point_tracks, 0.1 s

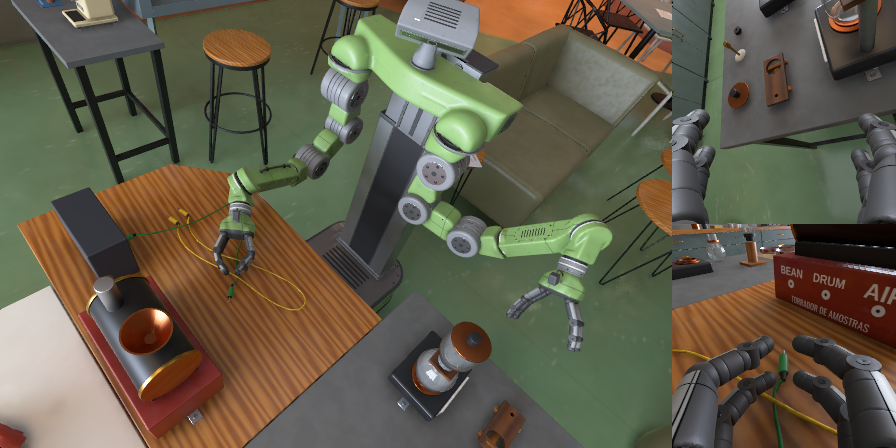R -272 119 995, -4 93 -36, -98 -10 -16, 15, tips 18 -16 147, 18 15 147, -18 16 146, -18 -15 146. L 499 254 918, -38 92 9, -58 -31 75, 126, tips 18 74 147, 18 -74 147, -18 -74 147, -18 74 147. Base. Camera 942, 19 -61 -77
0: (237.3, 225.4, 1.038)
1: (238.2, 268.8, 0.998)
2: (224.5, 267.7, 0.993)
3: (0.018, -0.016, 0.147)
4: (0.018, 0.015, 0.147)
5: (-0.018, 0.016, 0.146)
6: (-0.018, -0.015, 0.146)
10: (563.0, 283.0, 0.908)
11: (513.2, 313.1, 0.973)
12: (573.2, 344.7, 0.863)
13: (0.018, 0.074, 0.147)
14: (0.018, -0.074, 0.147)
15: (-0.018, -0.074, 0.147)
16: (-0.018, 0.074, 0.147)
base: (0.000, 0.000, 0.000)

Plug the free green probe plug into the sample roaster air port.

0: (237.3, 227.6, 1.038)
1: (238.0, 271.1, 0.998)
2: (224.3, 270.0, 0.993)
4: (0.018, 0.016, 0.147)
6: (-0.018, -0.016, 0.146)
10: (562.9, 282.9, 0.907)
11: (513.1, 313.0, 0.973)
12: (573.1, 344.5, 0.863)
